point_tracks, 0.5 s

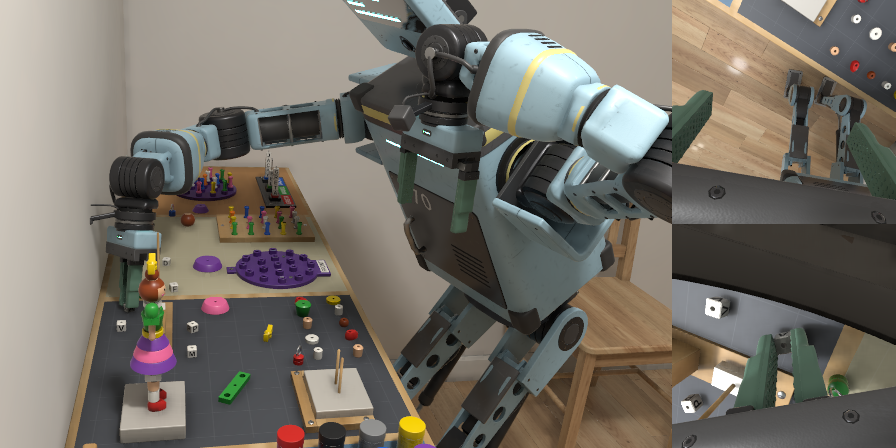R -353 129 1159, -8 99 5, -67 -10 74, 13. L 130 -21 928, -8 93 35, -50 -34 80, 110. Base. Camera 576, 8 -93 -35
0: (133.0, 228.4, 1.153)
1: (132.5, 300.2, 1.147)
2: (123.9, 296.7, 1.172)
10: (441.9, 120.6, 0.886)
11: (402.4, 192.6, 0.980)
12: (460.8, 223.6, 0.876)
base: (0.000, 0.000, 0.000)

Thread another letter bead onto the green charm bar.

0: (138.5, 203.8, 1.162)
1: (136.5, 274.6, 1.159)
2: (129.8, 272.1, 1.179)
10: (441.8, 120.7, 0.886)
11: (402.3, 192.7, 0.979)
12: (460.7, 223.7, 0.876)
